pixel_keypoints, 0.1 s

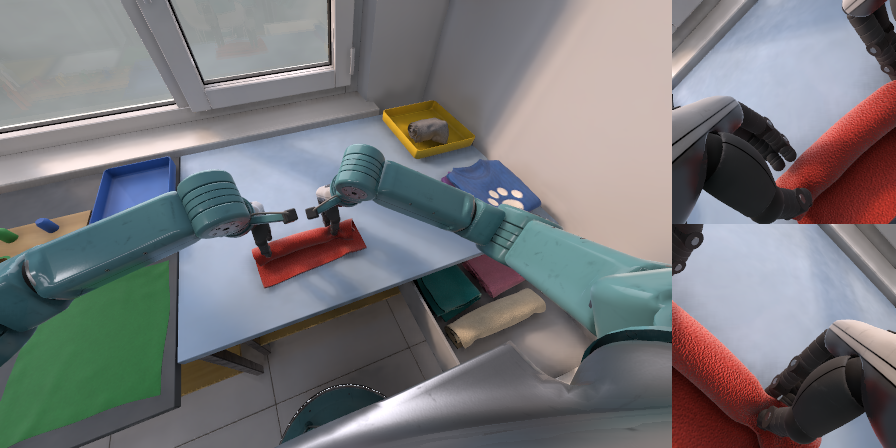R -13 2 578, 2 72 69, -39 -63 67, 6, tips 15 27 125, 22 48 125, 3 49 126. L -148 42 518, 11 71 70, 30 65 -70, 30, tips 15 -24 124, 21 -69 125, 5 -70 125. Base. Head -20 54. Camera 1205, 0 -58 -81

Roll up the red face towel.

R491438504496505507492497499t502519495i498491496m501494497 L410457530431538511429512522t500500500i500499500m500500500 B500500500
